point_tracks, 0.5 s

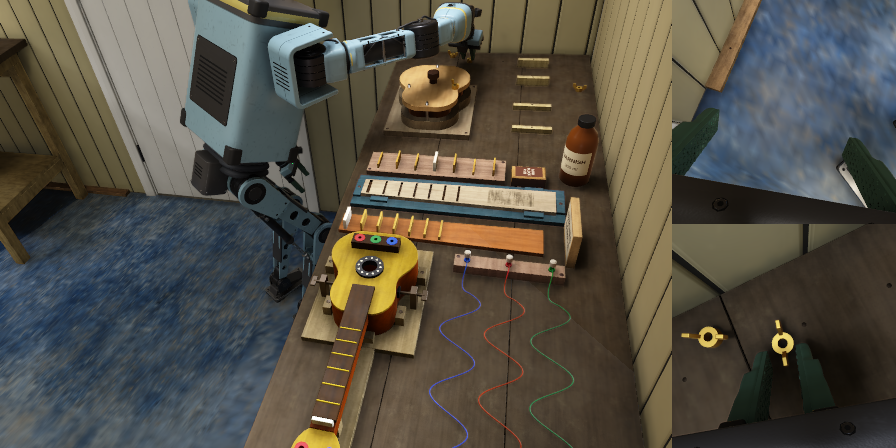R 472 -601 1975, 32 35 88, 88 24 -41, 23. L -141 -187 2435, 61 63 49, -12 68 -72, 110. Base. Camera 1825, -10 -74 -66
0: (463.6, 32.9, 1.869)
1: (461.5, 54.0, 1.984)
2: (473.2, 55.4, 1.967)
10: (285.2, 162.0, 2.376)
11: (300.5, 189.9, 2.388)
12: (305.2, 171.5, 2.482)
base: (0.000, 0.000, 0.000)

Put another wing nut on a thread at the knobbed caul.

0: (463.5, 35.4, 1.875)
1: (464.5, 56.8, 1.985)
2: (470.0, 57.4, 1.977)
10: (285.2, 161.9, 2.376)
11: (300.5, 189.9, 2.387)
12: (305.3, 171.5, 2.481)
